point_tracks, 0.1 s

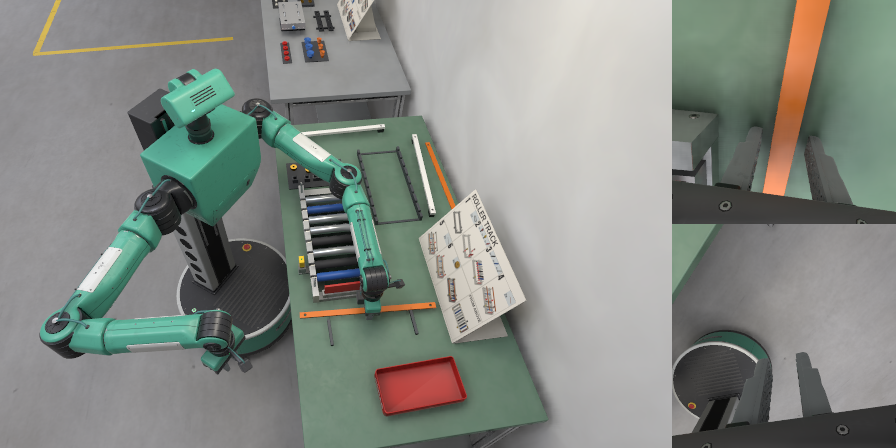R -283 368 1165, -3 60 80, -51 68 -53, 22. L 109 290 1465, -3 60 80, 8 80 -60, 39. Base. Camera 1350, 3 -61 -80
0: (221.0, 343.6, 1.069)
1: (234.0, 354.1, 1.176)
2: (223.8, 367.5, 1.154)
10: (370.8, 292.3, 1.370)
11: (368.5, 317.5, 1.447)
12: (366.3, 301.4, 1.483)
base: (0.000, 0.000, 0.000)

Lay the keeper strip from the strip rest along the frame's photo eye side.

0: (221.1, 343.5, 1.069)
1: (234.1, 354.1, 1.176)
2: (224.0, 367.5, 1.154)
10: (370.9, 292.4, 1.370)
11: (367.9, 312.1, 1.459)
12: (367.1, 306.7, 1.471)
